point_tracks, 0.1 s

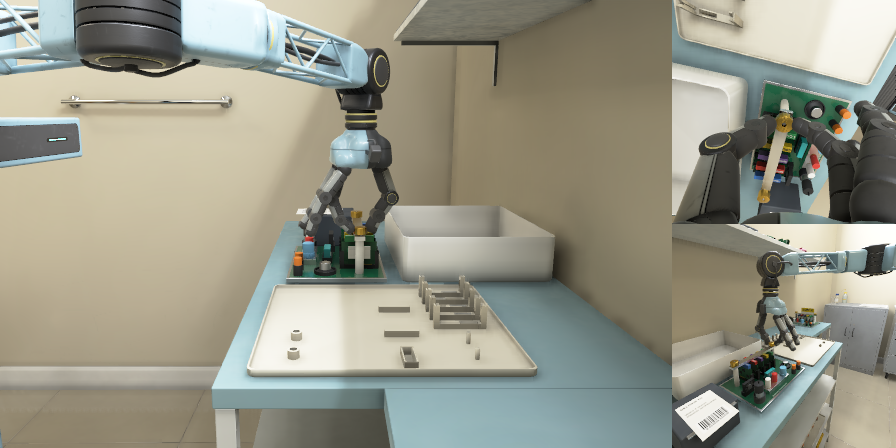R 46 -4 1062, 0 98 20, -98 4 -17, 20, tips 0 -22 176, 30 99 174, 0 21 178, -30 103 173. Camera 321, 0 -98 -20
0: (359.7, 158.1, 1.038)
1: (369.4, 220.7, 1.066)
2: (349.1, 221.5, 1.059)
3: (0.000, -0.022, 0.176)
4: (0.030, 0.099, 0.174)
5: (0.000, 0.021, 0.178)
6: (-0.030, 0.103, 0.173)

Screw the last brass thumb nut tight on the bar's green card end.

0: (359.8, 157.8, 1.038)
1: (365.8, 221.0, 1.060)
2: (353.0, 220.6, 1.064)
3: (0.000, -0.012, 0.171)
4: (0.030, 0.094, 0.177)
5: (0.000, 0.004, 0.171)
6: (-0.030, 0.108, 0.170)
